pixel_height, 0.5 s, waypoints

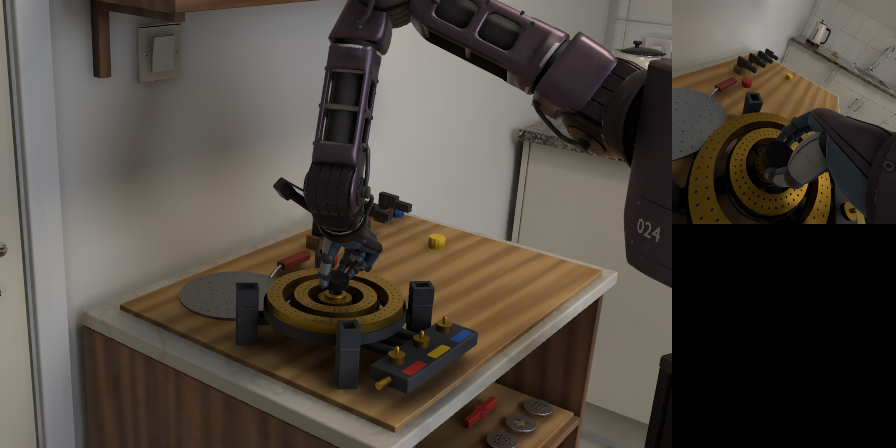R 24 500 1161, -23 96 17, 61 0 79, 35, tips 12 14 104, 20 62 105, 6 62 105, -9 36 47, -18 35 42. Base. Camera 613, 2 34 94, 100 -5 0

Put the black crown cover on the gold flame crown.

R336282100496499492485t501515497i499492498m500492498r500500500l500500500 B500500500
